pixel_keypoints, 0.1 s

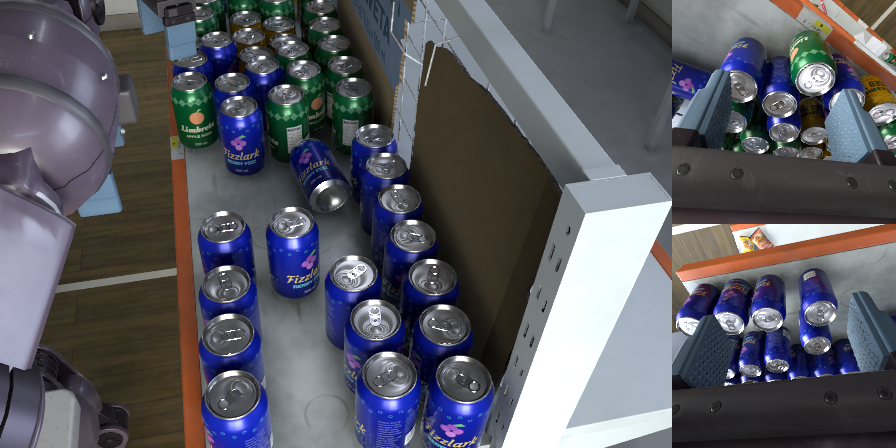R -233 -56 666, 0 72 70, -20 -68 70, 94. L -230 -259 921, -4 74 67, -56 -57 60, 77. Camera 683, 0 -72 -70

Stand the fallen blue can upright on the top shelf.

R233255500 L352122507338219498382254510
